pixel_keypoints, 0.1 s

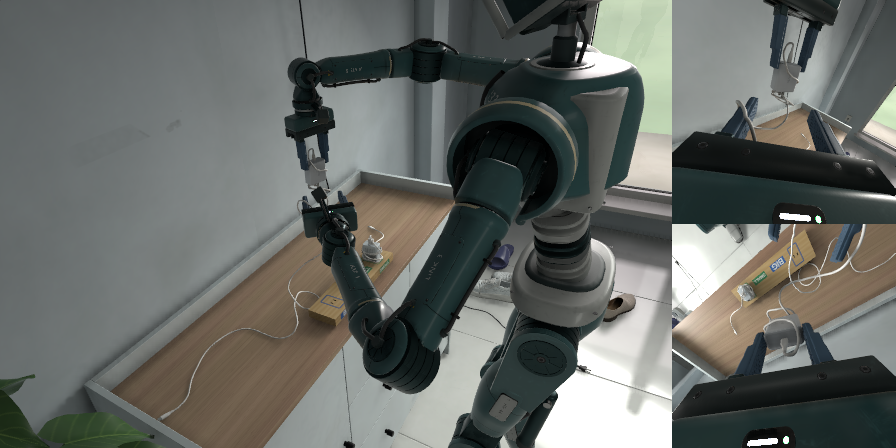R -52 -153 1161, 9 86 50, -78 37 -50, 50. L -29 -56 1091, -16 -50 85, 98 -15 10, 70. Base. Camera 809, -8 -86 -50

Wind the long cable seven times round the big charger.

R472333500487399498468411501 L494499500507458502468467503
